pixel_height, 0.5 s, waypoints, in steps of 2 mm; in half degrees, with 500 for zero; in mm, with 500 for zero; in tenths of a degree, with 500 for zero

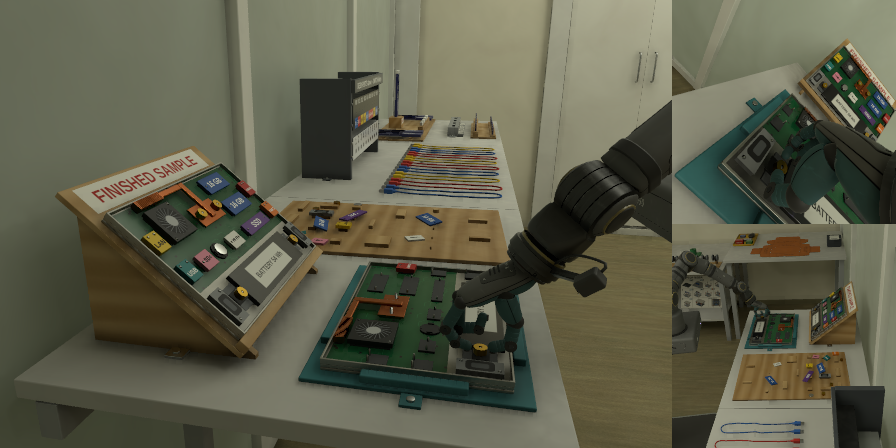R 165 340 582, 0 100 0, -97 0 23, 10, tips 15 23 90, 16 54 92, 6 38 59. Base. Camera 1124, 0 30 95, 100 1 0

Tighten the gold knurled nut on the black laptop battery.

R478351392500500500490t494509499i505489498m500500499 B500500500
